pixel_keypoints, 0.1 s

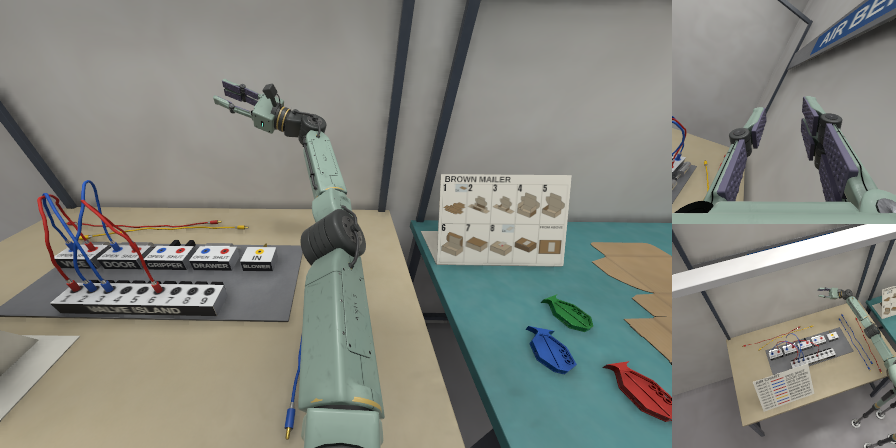R -294 -343 624, -93 -36 -9, 28 -85 44, 40. Base. Camera 516, 0 -82 -57

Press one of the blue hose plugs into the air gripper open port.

R440338512397343558403316537 B500500500
